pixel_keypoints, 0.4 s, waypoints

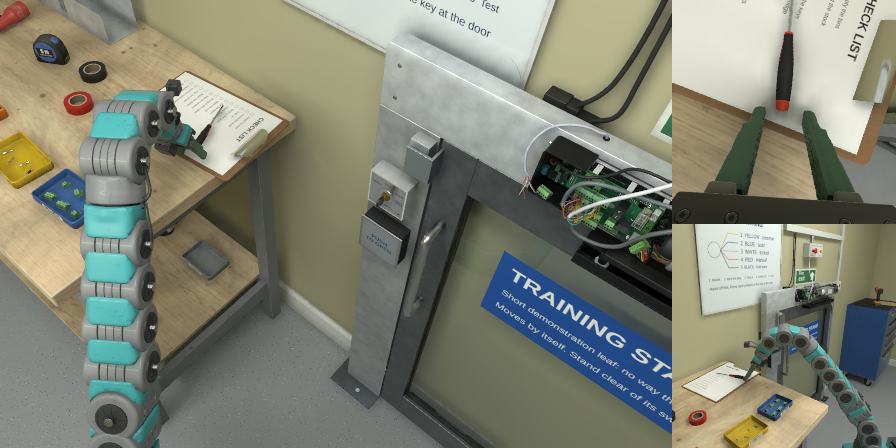R -308 -155 1274, 11 19 98, 96 25 -15, 38. Camera 1838, 4 -62 -79

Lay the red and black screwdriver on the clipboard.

R323373465334388469360398469
